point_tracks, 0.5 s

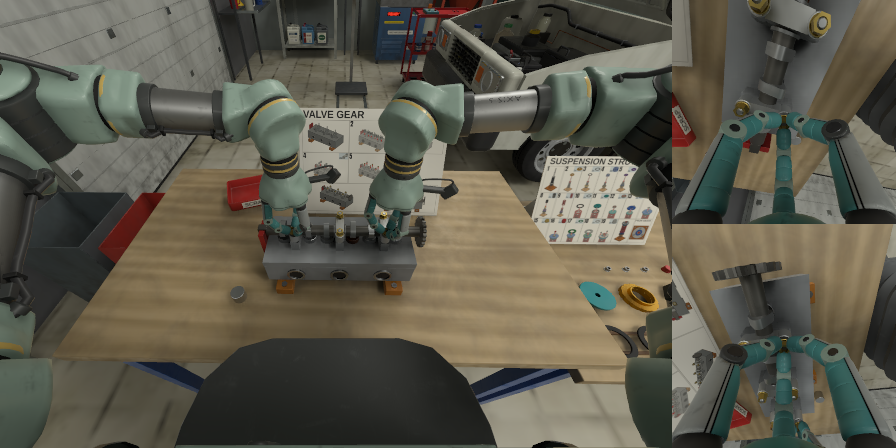R 109 9 532, 0 67 74, -64 58 -51, 8, tips 0 -11 147, 10 6 146, -11 6 146. L -91 7 534, 0 67 74, 73 51 -46, 8, tips 0 12 147, 10 -6 146, -11 -7 146. Base. Head 0 48. Camera 1421, 0 -67 -75
0: (397.0, 182.6, 0.443)
1: (390.3, 223.6, 0.539)
2: (383.2, 231.4, 0.525)
3: (0.000, -0.011, 0.147)
4: (0.010, 0.006, 0.146)
5: (-0.011, 0.006, 0.146)
10: (283.4, 181.5, 0.444)
11: (296.5, 229.8, 0.527)
12: (287.8, 222.9, 0.540)
13: (0.000, 0.012, 0.147)
14: (0.010, -0.006, 0.146)
15: (-0.011, -0.007, 0.146)
base: (0.000, 0.000, 0.000)
head: (-0.002, 0.836)

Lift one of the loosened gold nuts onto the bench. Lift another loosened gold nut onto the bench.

0: (396.8, 182.5, 0.442)
1: (383.5, 224.3, 0.537)
2: (389.5, 230.5, 0.525)
3: (0.000, 0.001, 0.141)
4: (0.000, -0.001, 0.139)
5: (0.002, -0.001, 0.139)
10: (282.6, 181.4, 0.443)
11: (295.9, 224.5, 0.536)
12: (287.0, 227.6, 0.530)
13: (0.000, 0.001, 0.141)
14: (-0.002, 0.001, 0.139)
15: (-0.001, 0.001, 0.140)
head: (-0.003, 0.834)
